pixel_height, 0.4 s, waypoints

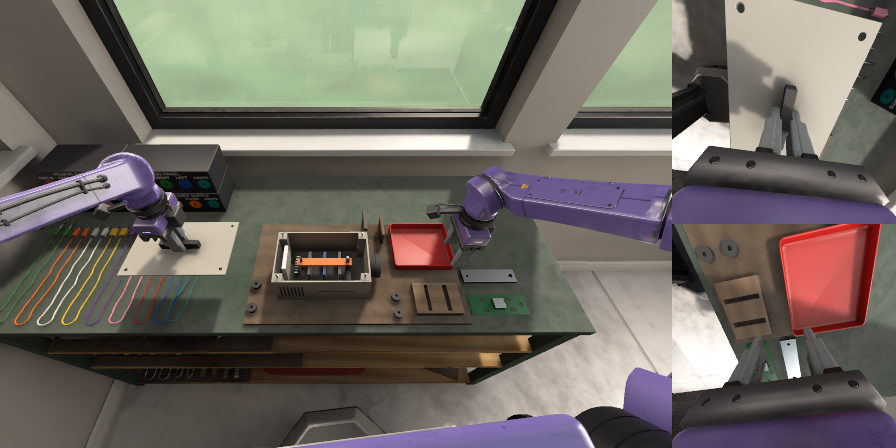R 295 593 386, 0 100 0, -1 0 100, 54. L -366 547 377, 0 100 0, -1 0 100, 13. Base. Head -6 52. Camera 726, 0 78 62, 100 0 0

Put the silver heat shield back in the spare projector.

R491267052500501499500 L178242180500500500494
